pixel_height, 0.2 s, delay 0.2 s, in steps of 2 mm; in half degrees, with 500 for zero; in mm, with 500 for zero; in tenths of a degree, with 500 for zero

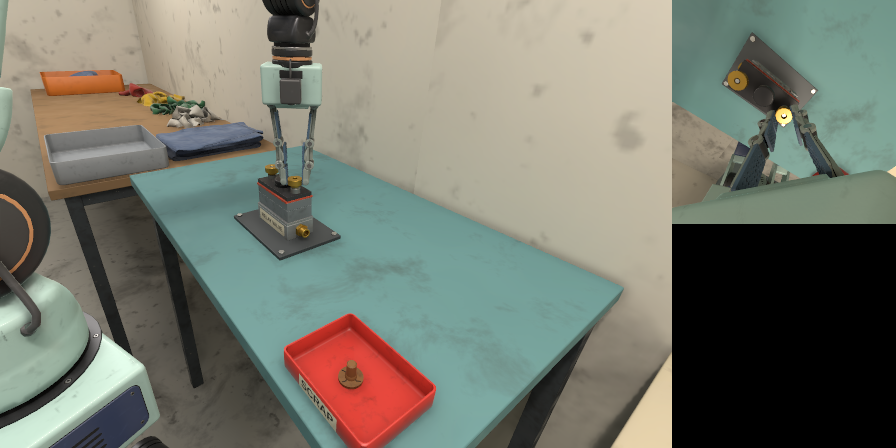R -68 232 630, 0 100 0, 100 0 2, 25. Base. Camera 1220, 1 47 88, 100 -3 0

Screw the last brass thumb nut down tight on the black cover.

R294171494500511500495
